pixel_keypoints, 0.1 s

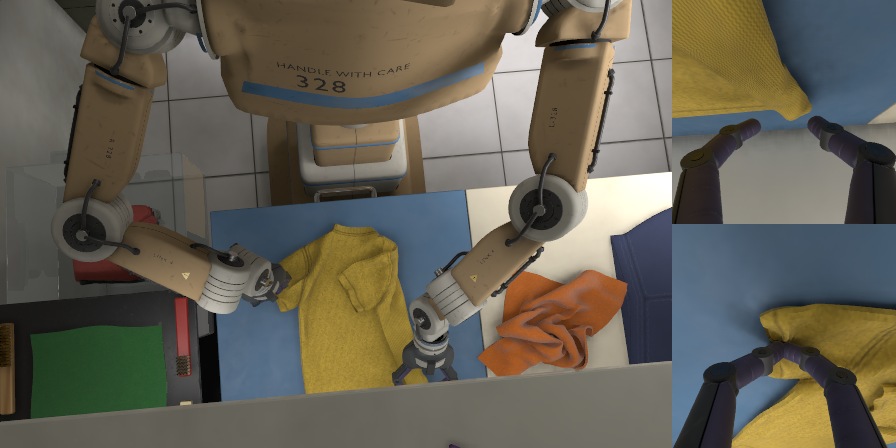R -123 137 1128, 11 26 96, 80 -59 7, 0, tips 0 -6 145, 0 4 145. L 167 325 1078, 0 77 63, 100 0 0, 43, tips 0 30 146, 0 -30 147. Base. Camera 1972, 0 -12 -99

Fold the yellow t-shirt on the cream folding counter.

R425585501435603501443594501t500529481i500461468 L591690504601747504567747504t500500500i500500500 B500500500
